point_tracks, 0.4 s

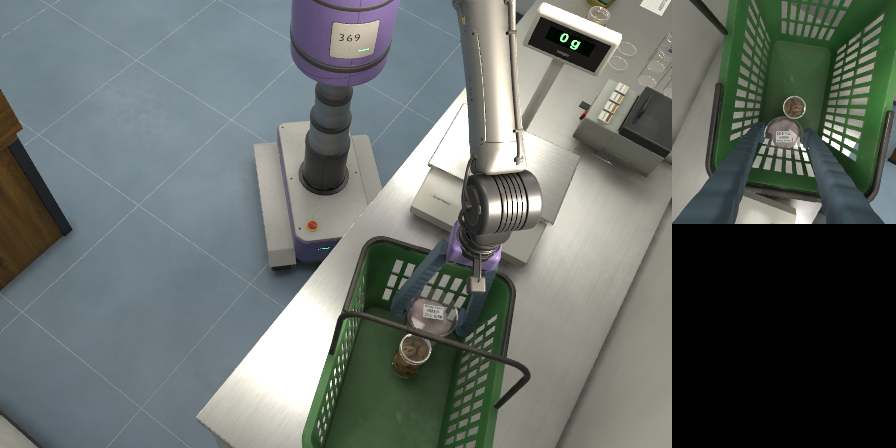R 191 177 1161, -9 51 86, -96 -26 6, 101. Camera 2116, 9 -51 -86
0: (447.1, 287.9, 1.058)
1: (461.9, 321.1, 1.157)
2: (402.2, 304.7, 1.164)

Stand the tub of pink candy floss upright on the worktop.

0: (451.7, 281.9, 1.035)
1: (466.1, 316.2, 1.135)
2: (405.7, 299.6, 1.141)
